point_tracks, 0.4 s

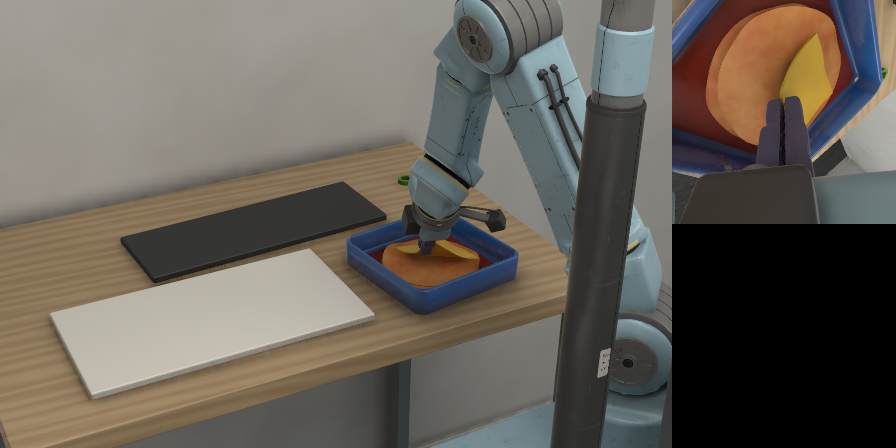R 136 32 1694, -8 53 84, -16 -84 52, 2. Camera 888, -1 -88 -47
0: (437.2, 200.2, 1.594)
1: (426.0, 250.0, 1.689)
2: (423.2, 237.9, 1.700)

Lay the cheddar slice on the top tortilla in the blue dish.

0: (434.3, 217.9, 1.584)
1: (423.1, 266.8, 1.679)
2: (420.5, 255.4, 1.690)
